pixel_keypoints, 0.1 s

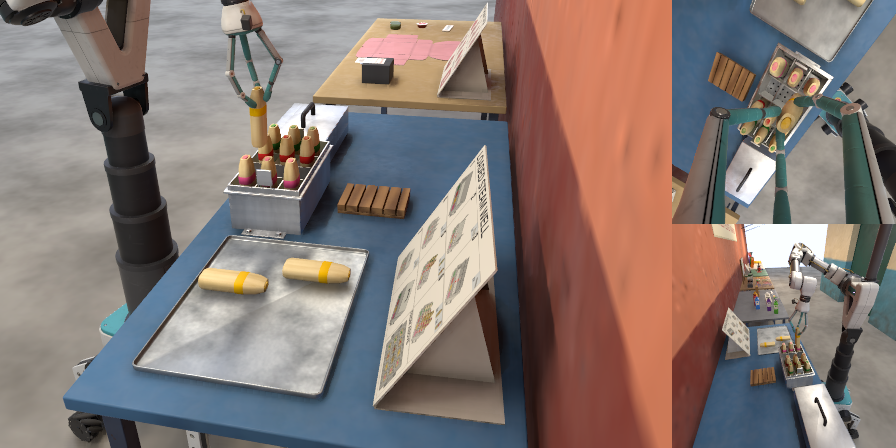R -163 -273 1331, 19 88 44, -96 7 29, 31, tips 0 -11 195, 26 8 199, -26 8 199. Base. Camera 689, -1 -87 -49

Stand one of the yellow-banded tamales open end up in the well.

R409255530429333531415336528t500500500i480496495m519497495 B500500500
